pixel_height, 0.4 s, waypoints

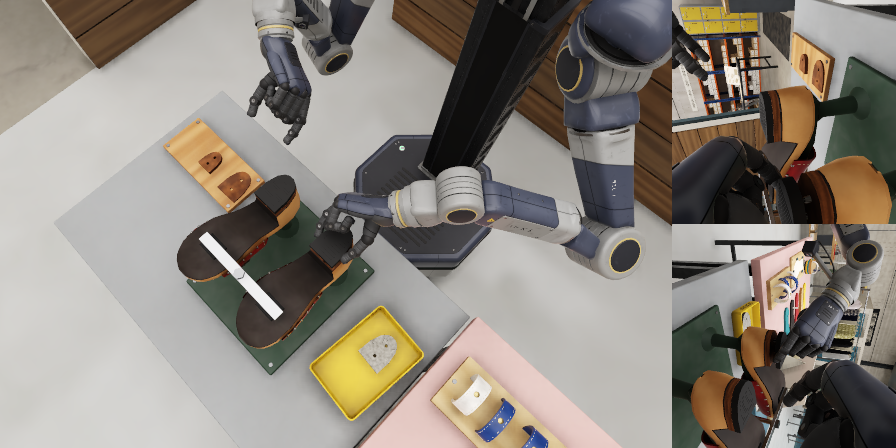R -127 686 441, -51 62 -60, 76 -1 -65, 48, tips 15 4 124, 15 90 126, 6 44 74, -10 40 66, -21 40 59. L -19 754 240, -56 61 -56, 70 0 -71, 33, tips 15 -14 124, 15 -78 125, 7 -45 62, -10 -43 56, -22 -42 51. Base. Camera 949, -2 94 34, 100 2 0

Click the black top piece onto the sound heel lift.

R270122263500500500501t500499500i500501500m500500500r500500500l499500500 L333244186501500500485t501473494i503527494m500500500r500500500l501501501 B500500500
